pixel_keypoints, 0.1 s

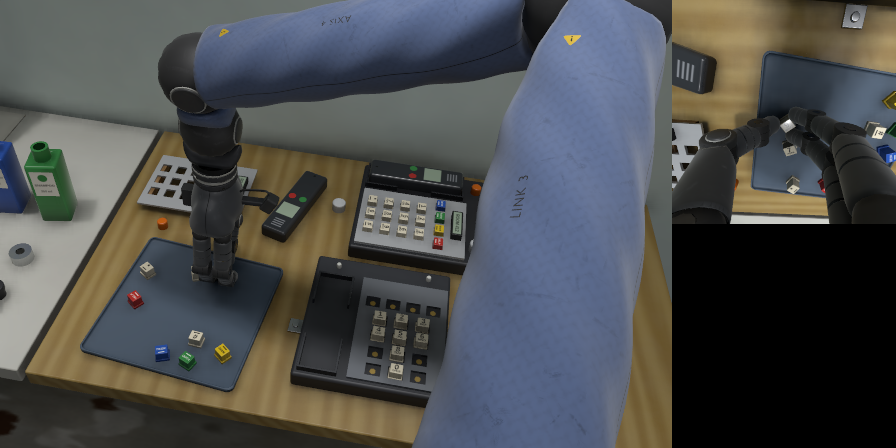R -173 62 1014, -6 70 71, -16 70 -70, 8, tips 0 -17 177, 15 15 178, -15 13 178. Base. Camera 806, 6 -70 -71

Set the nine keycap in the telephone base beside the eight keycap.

R385464482392541481389556486t500502499i500498499m500498499
